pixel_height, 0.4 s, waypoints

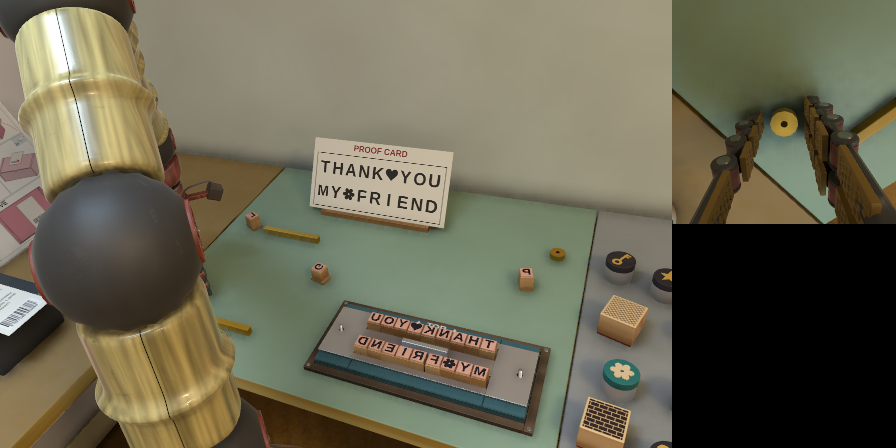R -333 652 789, 0 100 0, 44 0 -90, 39. Base. Camera 675, -7 57 82, 99 11 0

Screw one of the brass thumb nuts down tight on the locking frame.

R192281023500500500480 B500500500
